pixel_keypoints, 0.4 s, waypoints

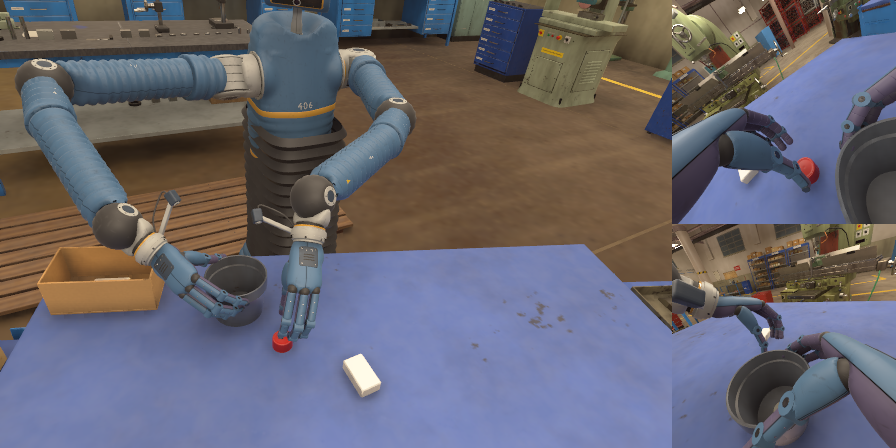R -205 117 833, 70 33 63, 40 55 -73, 116, tips 15 -38 132, 23 104 142, 6 101 142, -10 97 138. L -95 179 783, -27 88 40, -19 -45 87, 53, tips 15 -8 144, 23 -76 143, 6 -76 142, -10 -76 137. Camera 1540, 8 -81 -57

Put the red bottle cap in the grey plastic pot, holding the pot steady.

R340563500390556497405620503t499512506i499489501m500488500r500498500 L463593523447643532449688532t500501500m500500500
